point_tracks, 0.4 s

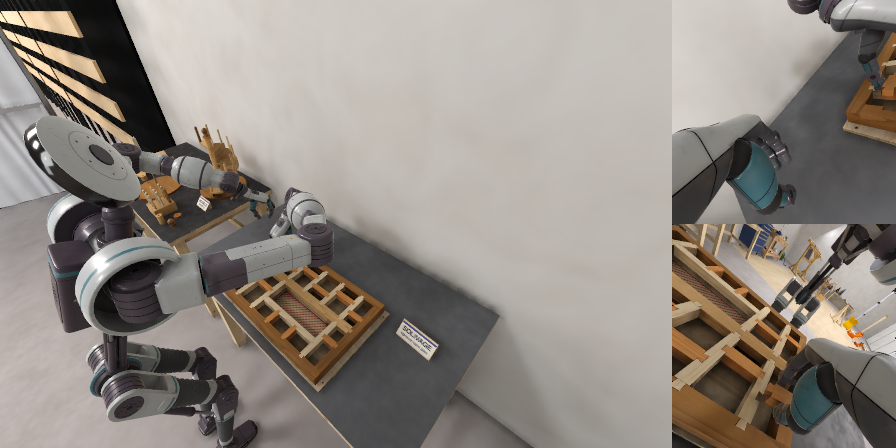R -254 109 1440, -4 72 70, -70 48 -53, 19, tips 21 38 153, 34 77 155, 9 77 154. L -387 -48 1619, 6 77 63, -95 25 -21, 32, tips 21 -32 153, 34 -84 155, 9 -85 155. Base. Camera 1848, -6 -78 -63
0: (279.5, 228.1, 1.356)
1: (284.9, 243.7, 1.450)
2: (278.5, 248.0, 1.429)
3: (0.021, 0.038, 0.153)
4: (0.034, 0.077, 0.155)
5: (0.009, 0.077, 0.154)
10: (257.9, 195.6, 1.543)
11: (258.1, 215.3, 1.613)
12: (267.8, 213.0, 1.624)
13: (0.021, -0.032, 0.153)
14: (0.034, -0.084, 0.155)
15: (0.009, -0.085, 0.155)
base: (0.000, 0.000, 0.000)

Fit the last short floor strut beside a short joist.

0: (279.2, 229.2, 1.359)
1: (283.5, 245.5, 1.449)
2: (279.5, 248.2, 1.436)
3: (0.022, 0.053, 0.149)
4: (0.033, 0.070, 0.153)
5: (0.008, 0.071, 0.151)
10: (258.0, 195.6, 1.543)
11: (258.1, 215.3, 1.613)
12: (267.9, 213.0, 1.624)
15: (0.009, -0.084, 0.155)
